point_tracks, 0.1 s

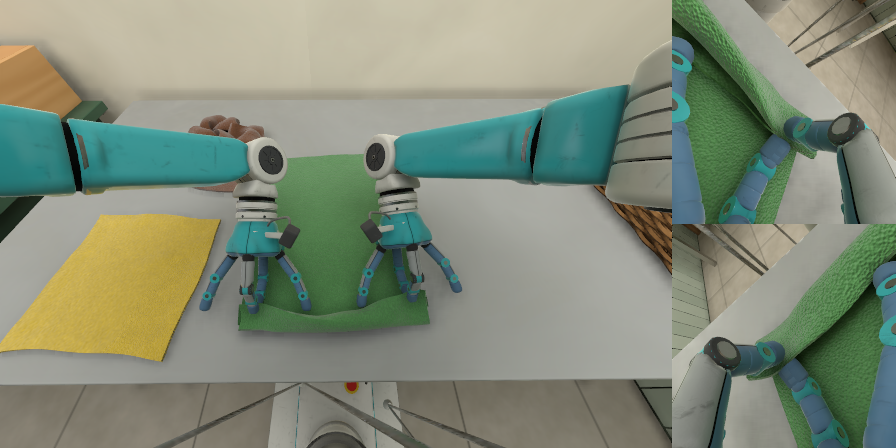R 114 108 373, 12 99 -1, -7 2 100, 0, tips 0 -9 121, 75 0 122, 0 4 118, -76 0 121. L -121 122 363, -1 100 -2, 1 -2 -100, 0, tips 0 9 121, 76 0 122, 0 -4 118, -75 0 122. Base. Head 0 54. Camera 395, 0 -58 -81
0: (398.6, 216.2, 0.375)
1: (410.7, 294.4, 0.363)
2: (405.9, 291.0, 0.383)
3: (0.000, -0.009, 0.121)
4: (0.075, 0.000, 0.122)
5: (0.000, 0.004, 0.118)
6: (-0.076, 0.000, 0.121)
10: (256.1, 224.2, 0.365)
11: (252.9, 305.5, 0.353)
12: (257.1, 301.3, 0.373)
13: (0.000, 0.009, 0.121)
14: (0.076, 0.000, 0.122)
15: (0.000, -0.004, 0.118)
16: (-0.075, 0.000, 0.122)
base: (0.000, 0.000, 0.000)
head: (-0.001, 0.950)

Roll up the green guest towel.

0: (402.0, 214.8, 0.364)
1: (410.1, 293.6, 0.364)
2: (405.2, 289.0, 0.384)
3: (0.000, 0.010, 0.107)
5: (0.000, -0.019, 0.099)
6: (-0.077, 0.000, 0.121)
10: (252.5, 224.0, 0.355)
11: (253.1, 305.3, 0.355)
12: (257.3, 299.8, 0.375)
13: (0.000, -0.010, 0.108)
15: (0.000, 0.018, 0.101)
